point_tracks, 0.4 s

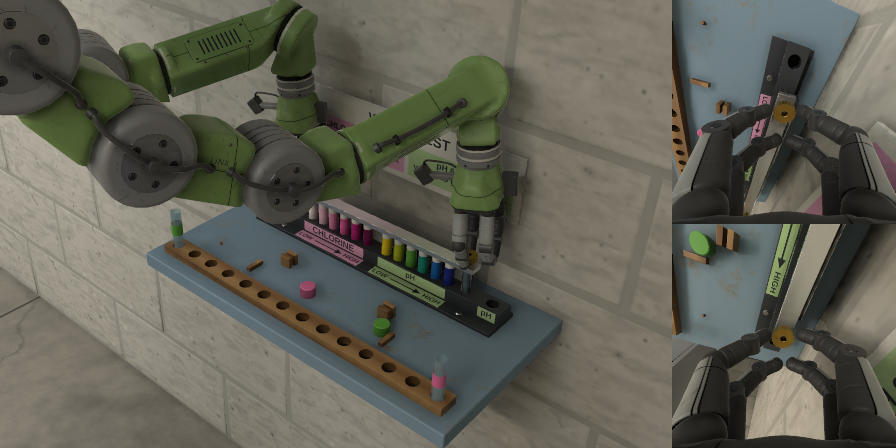R 208 43 1181, 10 86 50, 35 -50 79, 27, tips 19 -21 146, 18 22 147, -18 9 143, -18 -9 143. L -47 -80 1368, 10 86 50, 43 -49 76, 26, tips 19 21 146, 18 -21 146, -18 -9 142, -18 8 142. Base. Camera 770, 1 -84 -54
0: (478.0, 179.2, 1.121)
1: (475.6, 261.6, 1.163)
2: (482.4, 244.5, 1.200)
3: (0.019, -0.021, 0.146)
4: (0.018, 0.022, 0.147)
5: (-0.018, 0.009, 0.143)
6: (-0.018, -0.009, 0.143)
10: (298.1, 108.4, 1.308)
11: (312.9, 169.4, 1.386)
12: (300.3, 181.5, 1.351)
13: (0.019, 0.021, 0.146)
14: (0.018, -0.021, 0.146)
15: (-0.018, -0.009, 0.142)
16: (-0.018, 0.008, 0.142)
base: (0.000, 0.000, 0.000)

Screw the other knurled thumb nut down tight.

0: (478.5, 178.1, 1.122)
1: (488.2, 254.8, 1.176)
2: (466.3, 239.4, 1.209)
4: (0.018, 0.021, 0.147)
5: (-0.018, 0.020, 0.146)
6: (-0.018, -0.019, 0.146)
10: (299.1, 107.2, 1.310)
11: (301.9, 164.8, 1.397)
12: (313.3, 177.0, 1.362)
14: (0.018, -0.021, 0.147)
15: (-0.018, -0.018, 0.145)
16: (-0.018, 0.019, 0.145)
